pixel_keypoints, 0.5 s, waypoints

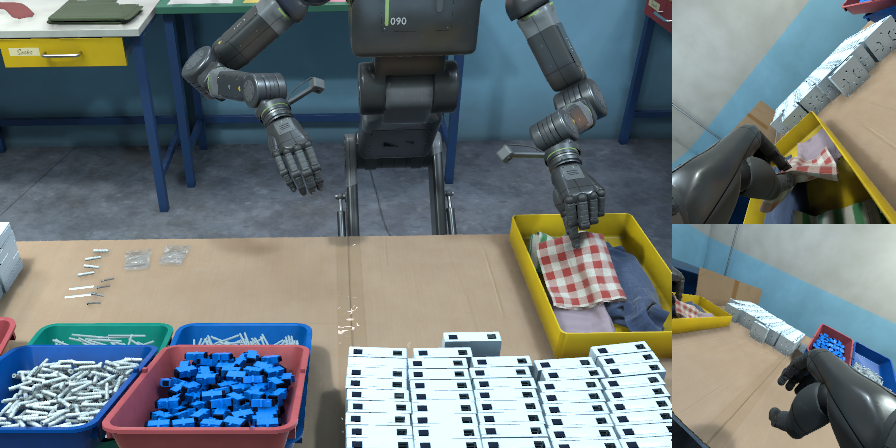R -42 -78 1364, 34 91 22, 20 16 -97, 32, tips 15 23 124, 21 70 125, 4 71 125, -13 71 122, -28 73 109. L 430 29 1276, 15 98 10, 2 -10 99, 0, tips 14 -37 125, 17 -52 126, 6 -45 63, -10 -43 56, -22 -42 51. Base. Camera 808, -1 -85 -53

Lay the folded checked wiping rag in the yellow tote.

R455350500475436502479441498t500500500i500500500m500500500r500500500l500500500 L727435521733531518737533514t502481493i503517493m500500500r500500500l500500500 B500500500
